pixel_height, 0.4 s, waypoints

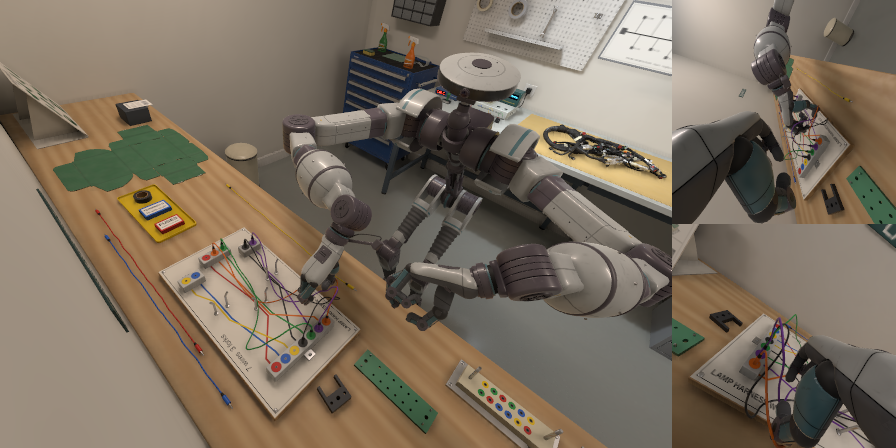R 26 716 493, -3 100 -2, -68 -4 -73, 20, tips 24 30 133, 25 87 135, 9 54 93. L 197 551 342, -49 79 -37, 72 13 -68, 10, tips 24 -36 133, 26 -80 135, 9 -54 93. Base. Camera 777, 7 67 74, 99 -11 0

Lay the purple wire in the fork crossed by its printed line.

R316292068500500500501t500500500i500500500m500500500 L399313225500500500501t500501500i500500500m500500500 B500500500
